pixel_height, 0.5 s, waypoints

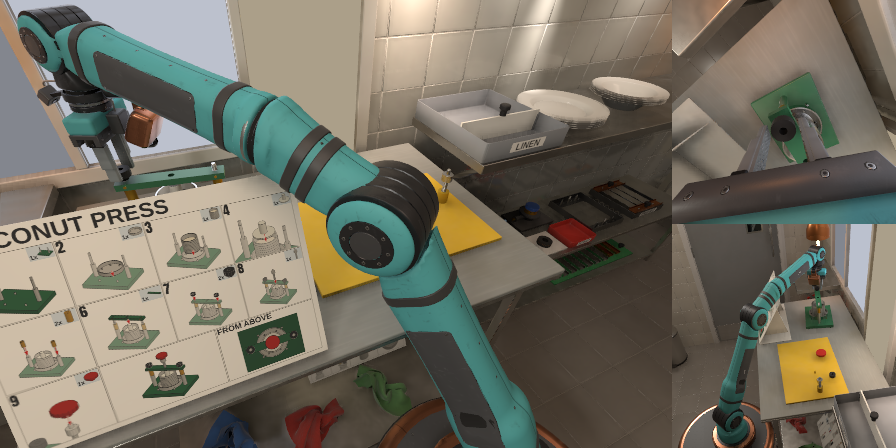R -408 351 579, 0 100 0, 0 0 100, 40. Base. Camera 533, 1 64 77, 100 -1 0

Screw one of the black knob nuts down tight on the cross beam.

R120168183499369501500 B500500500
